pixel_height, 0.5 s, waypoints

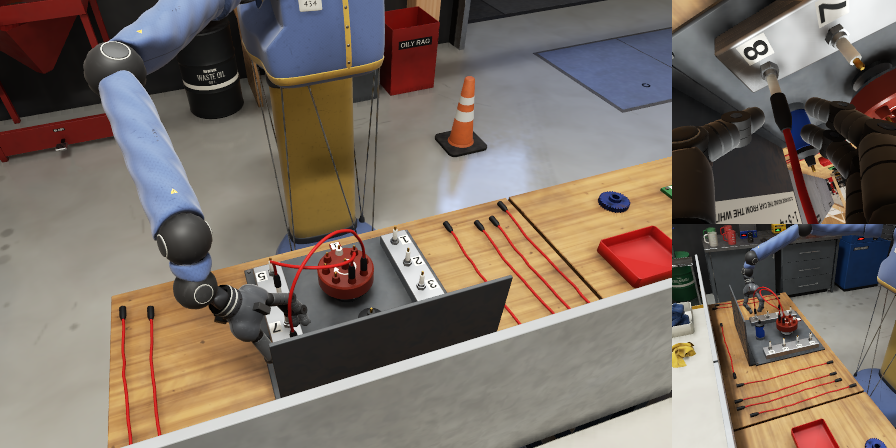R -124 881 631, 59 79 17, 12 -29 95, 39, tips 0 -31 177, 15 30 178, -15 29 178. Base. Camera 1003, -3 67 74, 100 4 0

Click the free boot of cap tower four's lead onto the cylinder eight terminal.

R294333122500500500471t500515497i500488498m500488497 B500500500
